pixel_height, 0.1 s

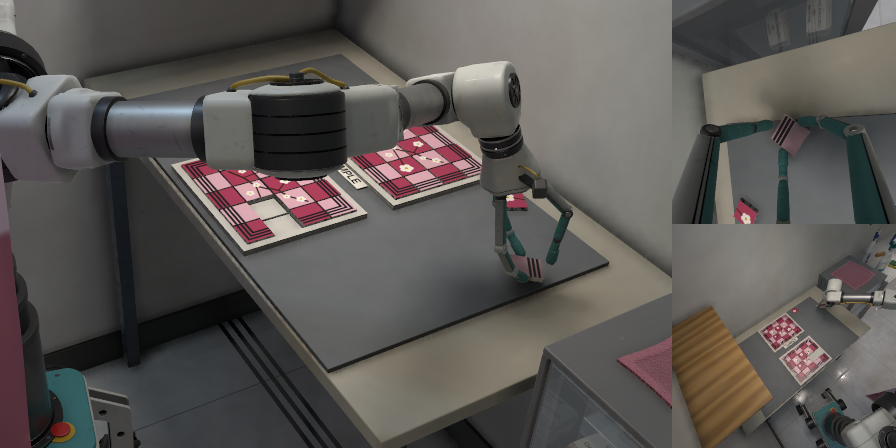R 342 868 1143, 36 93 -4, -93 36 10, 48, tips 0 -26 199, 29 14 200, -29 15 199. Base. Camera 922, 3 58 81, 100 -6 0

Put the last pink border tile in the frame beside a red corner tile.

R495241075501516507485i496500500m505499499 B500500500
